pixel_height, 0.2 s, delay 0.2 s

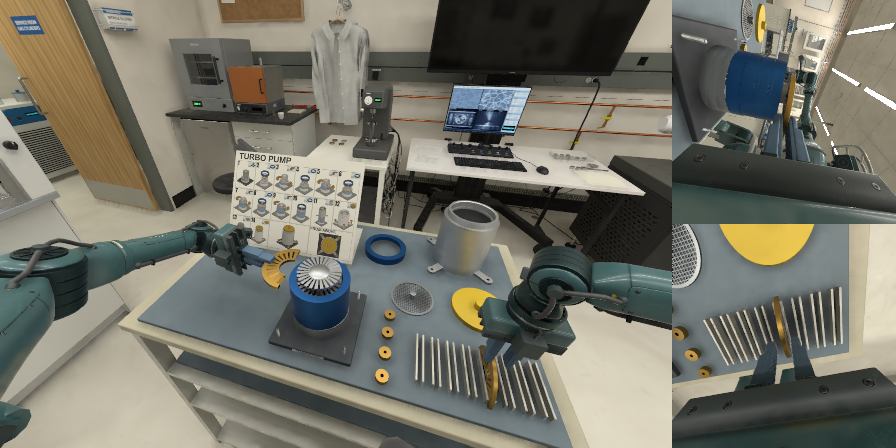R 292 455 244, -1 100 1, 96 2 -28, 21. L -146 382 414, 92 1 -40, 0 -100 -1, 6. Base. Head 11 34. Camera 547, 0 57 82, 100 0 0

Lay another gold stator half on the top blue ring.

R498355092 L269260164500500500494 B500500500
